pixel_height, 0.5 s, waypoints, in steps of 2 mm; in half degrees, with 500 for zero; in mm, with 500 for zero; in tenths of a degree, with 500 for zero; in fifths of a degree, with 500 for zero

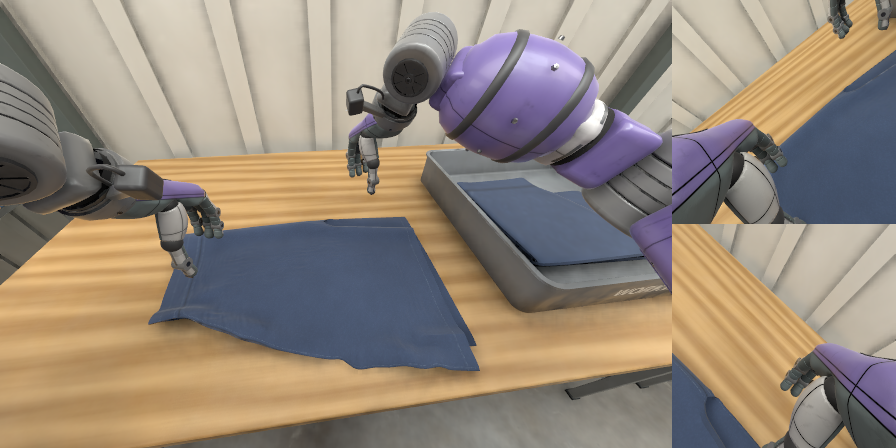R 54 244 395, 3 100 -9, -33 10 94, 64, tips 15 9 125, 21 87 126, 4 89 125, -12 90 122. L -200 255 220, 2 99 -10, 0 -10 -99, 64, tips 15 -9 125, 21 -87 125, 4 -88 125, -12 -90 122. Base. Head -9 43. Camera 1151, 0 68 73, 100 0 0

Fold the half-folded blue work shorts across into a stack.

R321180458506480503495t500505500i500497500m500498500r500495500 L186257447507529499495t500499499i500503500m500503500r500504500 B500500500 E499500
